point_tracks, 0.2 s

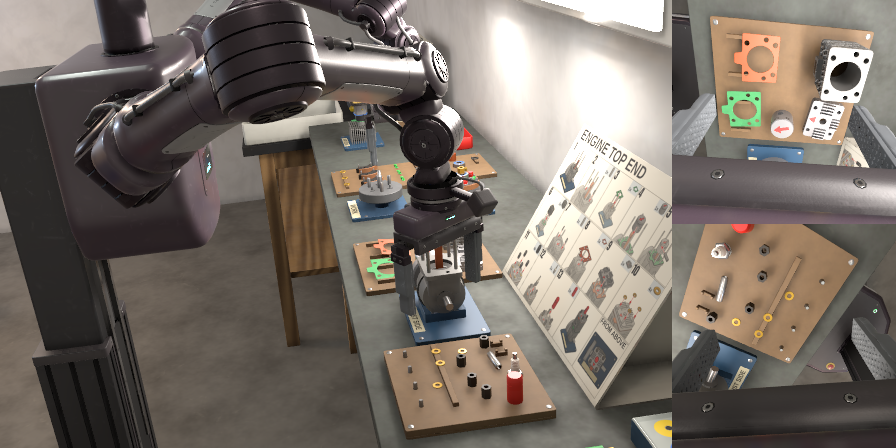R 139 84 1006, 11 92 38, -78 31 -54, 110. L 132 -133 1454, 11 92 37, 99 -13 4, 110. Base. Camera 630, -11 -92 -38
0: (435.2, 202.4, 0.960)
1: (474.1, 270.1, 1.041)
2: (404.1, 305.1, 0.971)
10: (399.6, 91.5, 1.410)
11: (437.8, 149.1, 1.457)
12: (370.7, 157.8, 1.451)
base: (0.000, 0.000, 0.000)

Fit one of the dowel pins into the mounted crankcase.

0: (449.3, 212.4, 0.940)
1: (499.5, 287.6, 0.999)
2: (406.7, 309.6, 0.970)
10: (399.5, 91.3, 1.410)
11: (437.8, 148.9, 1.457)
12: (370.7, 157.7, 1.451)
